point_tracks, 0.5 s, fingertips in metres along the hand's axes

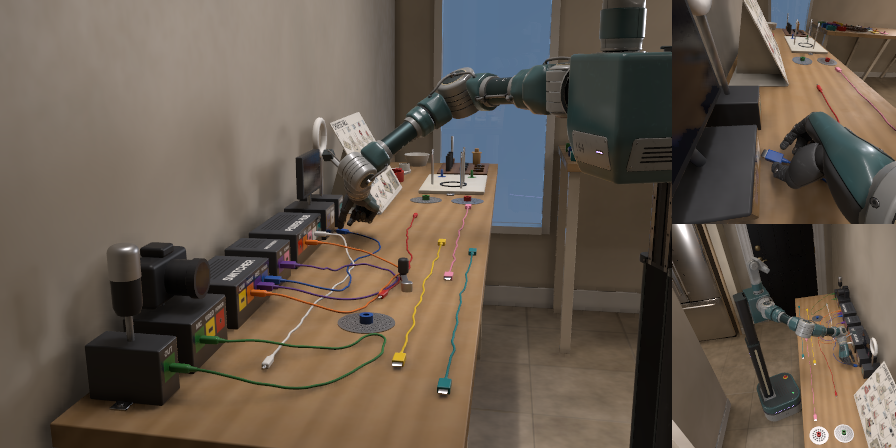R 27 -3 1877, -39 77 50, 61 -19 77, 12, tips 15 28 124, 15 66 125, 6 44 74, -10 40 66, -21 39 60. Base. Camera 454, -2 -97 -23
0: (364.4, 185.2, 1.816)
1: (341.6, 223.2, 1.864)
2: (348.9, 220.8, 1.889)
3 thumb: (0.015, 0.028, 0.124)
4 index: (0.015, 0.066, 0.125)
5 middle: (0.006, 0.044, 0.074)
6 ring: (-0.010, 0.040, 0.066)
7 little: (-0.021, 0.039, 0.060)
base: (0.000, 0.000, 0.000)

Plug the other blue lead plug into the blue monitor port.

0: (363.6, 191.5, 1.822)
1: (340.8, 229.2, 1.870)
2: (348.1, 226.8, 1.895)
5 middle: (0.006, 0.043, 0.074)
6 ring: (-0.010, 0.041, 0.066)
